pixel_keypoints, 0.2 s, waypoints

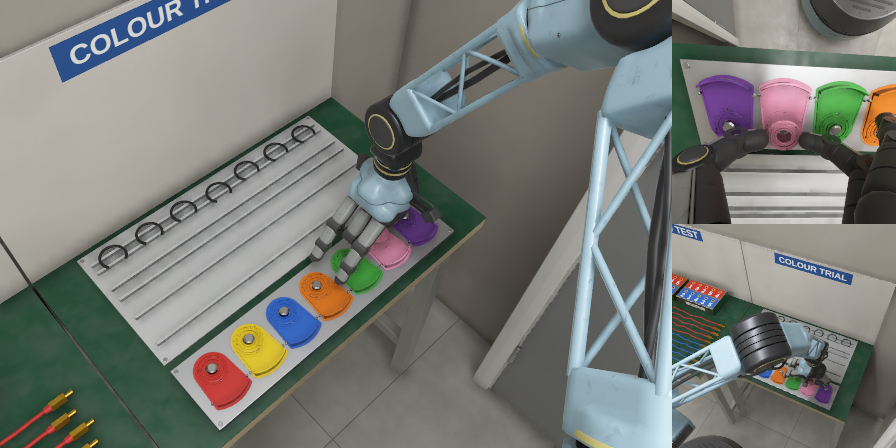R 72 14 1134, -8 59 80, -72 52 -46, 35, tips 0 -31 158, 30 118 162, 0 28 160, -30 118 162. Camera 951, 6 -58 -81

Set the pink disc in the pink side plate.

R549450502549502500529524502t500501500i500501499m500498499r500500500
